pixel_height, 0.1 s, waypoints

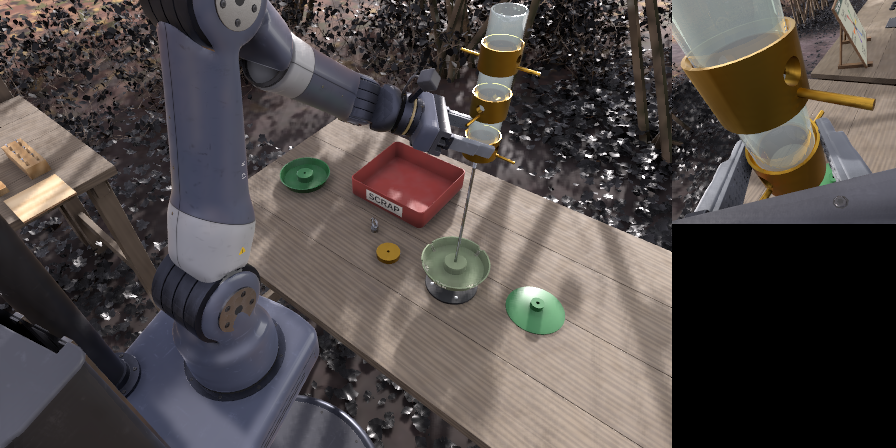R 218 463 639, 94 35 -6, -6 -1 -100, 58. Base. Camera 881, -4 71 70, 100 6 0

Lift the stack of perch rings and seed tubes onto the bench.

R487145427500511499486 B500499500
